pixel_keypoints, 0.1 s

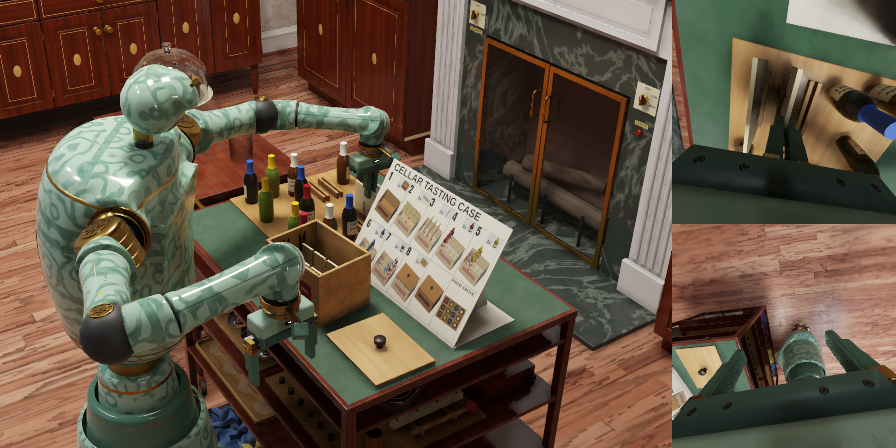R -94 247 1595, 0 86 52, -78 32 -53, 110. L 93 -85 2460, -1 86 51, -85 26 -45, 4. Base. Camera 2072, 0 -86 -51

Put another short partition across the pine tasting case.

R444625500 L534374492530435493535432491
